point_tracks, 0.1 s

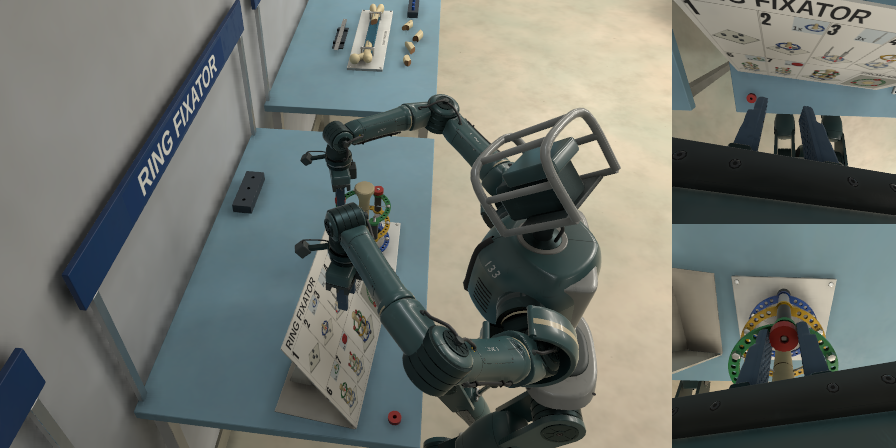R 11 -69 1614, 3 72 70, -11 -69 72, 28. L 22 148 1207, 2 72 69, 33 -66 68, 36. Base. Camera 1245, -3 -72 -69
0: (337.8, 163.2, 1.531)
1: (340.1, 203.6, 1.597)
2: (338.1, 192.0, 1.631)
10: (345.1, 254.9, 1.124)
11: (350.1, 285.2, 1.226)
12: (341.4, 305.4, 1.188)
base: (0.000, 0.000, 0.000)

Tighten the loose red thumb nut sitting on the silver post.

0: (338.0, 163.3, 1.530)
1: (337.6, 200.0, 1.607)
2: (340.6, 195.4, 1.620)
10: (345.1, 255.0, 1.124)
11: (350.1, 285.3, 1.226)
12: (341.4, 305.5, 1.188)
